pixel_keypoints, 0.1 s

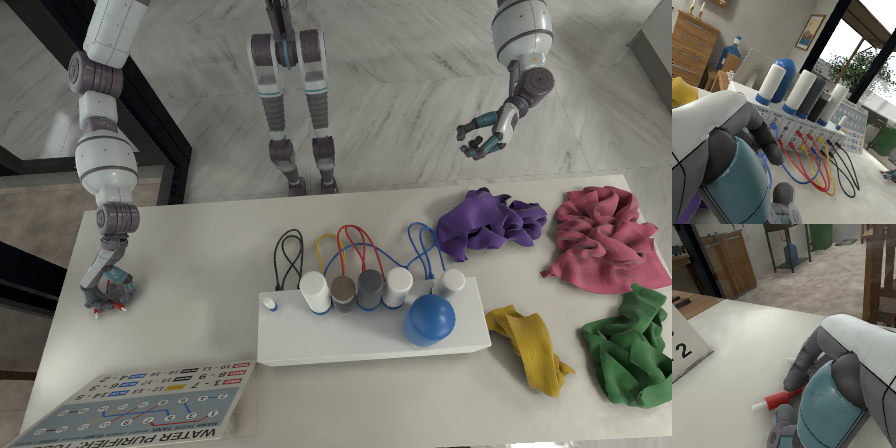R -615 230 999, 33 87 38, -90 41 -14, 8, tips 24 38 133, 26 78 135, 8 54 93. L 330 -212 946, -87 32 37, -4 -81 59, 12, tips 24 -35 133, 26 -81 135, 8 -55 93. Base. Camera 970, -5 -43 -90

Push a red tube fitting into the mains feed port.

R256573497291616501278626498t500499500i500500500m500500501 L667354500618375502622390497t500501500i500500500m500500500 B500500500
